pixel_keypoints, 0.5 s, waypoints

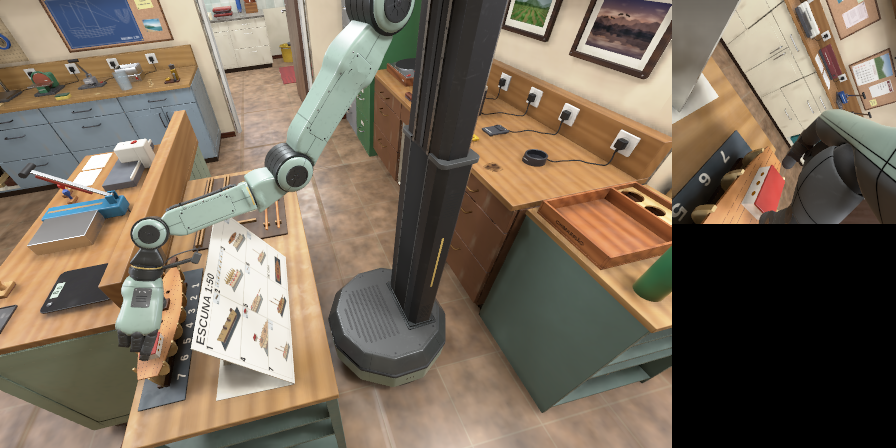R -444 273 718, -35 75 56, 22 65 -73, 38, tips 20 16 149, 20 95 150, 8 52 88, -14 49 79. Base. Camera 796, -7 -73 -68

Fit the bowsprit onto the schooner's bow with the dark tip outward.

R306608455t500500500i500500500m500500500r500500501
